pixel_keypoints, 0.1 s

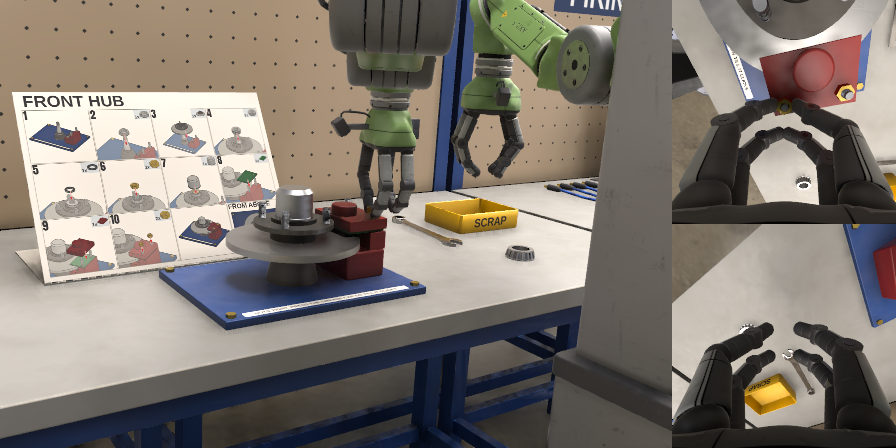R 247 -94 1244, -4 97 24, -100 -3 -6, 21, tips 18 -19 147, 18 19 146, -18 19 147, -18 -19 147. L 74 -28 1148, -4 97 24, -35 -24 91, 12, tips 18 14 146, 18 -14 146, -18 -6 144, -18 6 144. Base. Camera 364, 5 -97 -24

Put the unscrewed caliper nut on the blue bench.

R653306500659415500632414500t500500500i500501501m500500501r500500501 L551350500543464495549469504t500487495i500518491m500511495r500489495 B500500500
